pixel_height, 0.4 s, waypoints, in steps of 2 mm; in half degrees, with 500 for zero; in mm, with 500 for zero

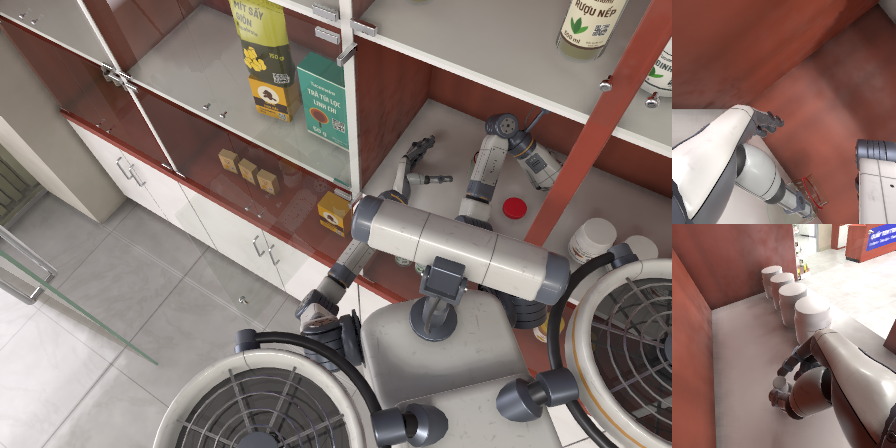R 494 1080 728, 69 70 20, 28 0 -96, 8, tips 15 29 124, 16 61 126, 6 43 74, -10 40 66, -22 39 59. L 189 1066 780, 95 -12 28, 30 11 -95, 96, tips 15 12 123, 21 -105 124, 4 -105 125, -13 -106 122, -28 -104 102. Camera 2466, -5 87 49, 100 6 0

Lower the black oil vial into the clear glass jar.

R566174693500500500492t501513497i501490497m500500495r500500496l502500496 L438158700t500500500i500500500m500500500l500500500
